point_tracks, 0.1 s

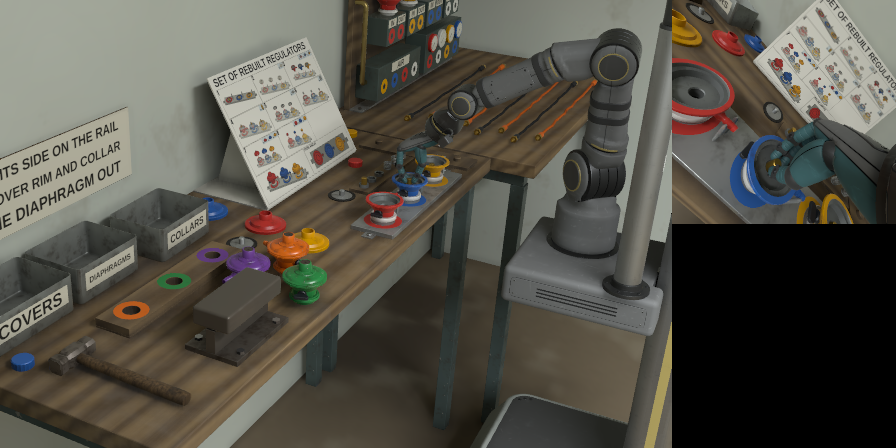R 160 -100 2086, -4 90 42, -89 -23 40, 5, tips 13 29 104, 21 47 106, 6 46 105. Base. Camera 850, 4 -90 -42
0: (412.9, 124.3, 2.035)
1: (414.0, 178.0, 2.081)
2: (403.6, 175.7, 2.091)
3: (0.013, 0.029, 0.104)
4: (0.021, 0.047, 0.106)
5: (0.006, 0.046, 0.105)
base: (0.000, 0.000, 0.000)

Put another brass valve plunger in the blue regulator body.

0: (412.7, 126.1, 2.038)
1: (412.9, 179.5, 2.085)
2: (404.4, 177.6, 2.093)
3: (0.015, 0.044, 0.099)
4: (0.018, 0.038, 0.102)
5: (0.005, 0.039, 0.102)
